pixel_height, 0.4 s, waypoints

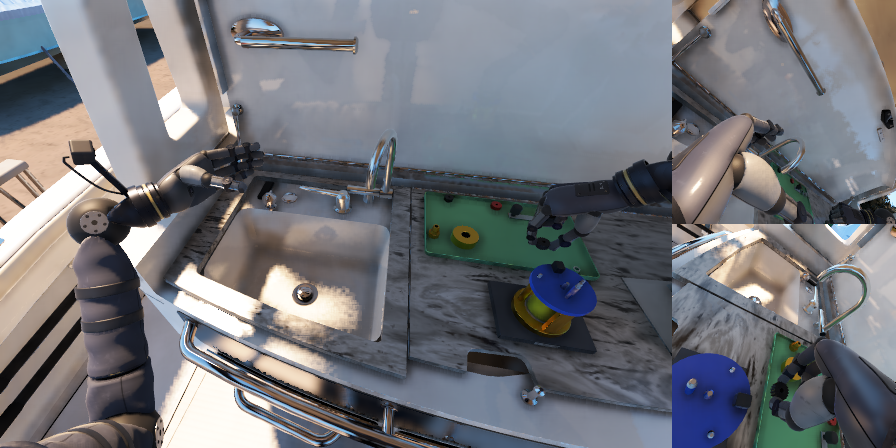R 380 416 360, 1 100 0, -90 1 43, 8, tips 15 31 124, 16 63 125, 7 45 62, -10 43 56, -22 41 51. L -145 287 410, 100 -7 2, 1 -7 -100, 96, tips 15 12 123, 21 -106 124, 4 -106 125, -13 -107 122, -28 -104 102. Base. Camera 543, 0 72 70, 100 0 0

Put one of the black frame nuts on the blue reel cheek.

R549259144499479500492t501510498i501490497m500500500r500499500l500500500 L246166256 B500500500
